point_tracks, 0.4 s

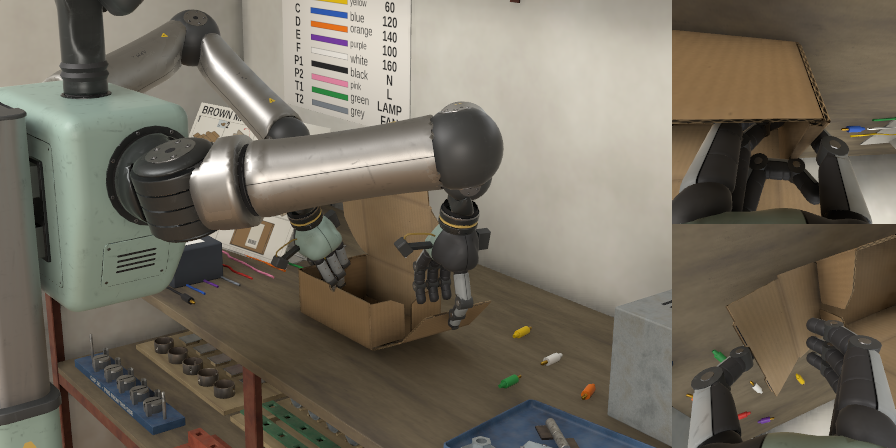R 171 128 1729, -9 86 51, -35 -50 79, 54, tips 0 -38 145, 23 34 147, 0 34 147, -23 35 146. L -4 105 2001, 31 76 58, -59 -32 74, 4, tips 0 16 148, 23 -6 142, 0 -6 147, -23 25 82. Base. Camera 1591, -1 -96 -30
0: (453.9, 239.4, 1.668)
1: (453.4, 317.3, 1.700)
2: (433.0, 290.9, 1.759)
3: (0.000, -0.038, 0.145)
4: (0.023, 0.034, 0.147)
5: (0.000, 0.034, 0.147)
6: (-0.023, 0.035, 0.146)
10: (311.7, 231.2, 1.932)
11: (328.7, 278.3, 2.010)
12: (336.6, 283.1, 1.992)
13: (0.000, 0.016, 0.148)
14: (0.023, -0.006, 0.142)
15: (0.000, -0.006, 0.147)
16: (-0.023, 0.025, 0.082)
base: (0.000, 0.000, 0.000)

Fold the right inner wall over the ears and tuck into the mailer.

0: (492.3, 274.3, 1.611)
1: (476.8, 344.0, 1.671)
2: (451.5, 308.7, 1.710)
3: (0.000, -0.036, 0.145)
5: (0.000, 0.035, 0.147)
10: (311.7, 236.6, 1.935)
11: (328.9, 284.4, 2.010)
12: (335.3, 288.4, 1.995)
13: (0.000, 0.003, 0.143)
14: (0.023, -0.003, 0.141)
15: (0.000, 0.001, 0.145)
16: (-0.023, 0.023, 0.093)
base: (0.000, 0.000, 0.001)
